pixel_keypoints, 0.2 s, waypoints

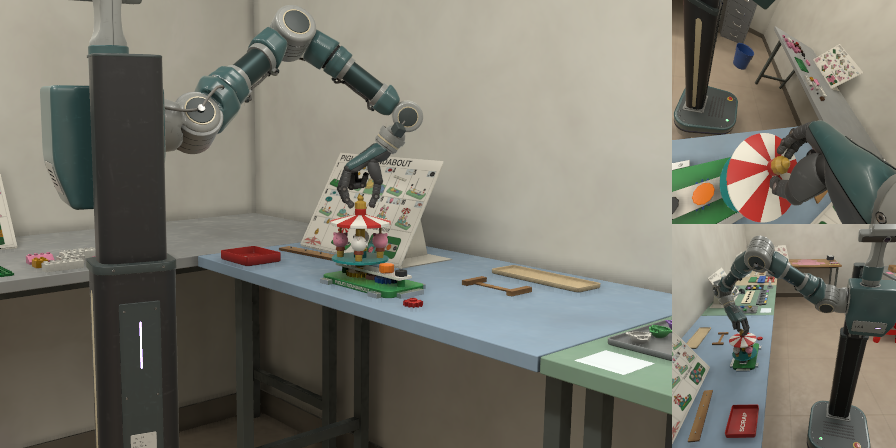R 58 -50 1895, 1 99 16, -100 -1 9, 33, tips 15 23 124, 24 71 125, 7 71 125, -10 40 66, -22 39 59. Base. Camera 424, 0 -99 -15

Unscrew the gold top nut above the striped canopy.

R525388499536468492514465507t500500500i500501500m500500500r500500500l500500500 B500500500
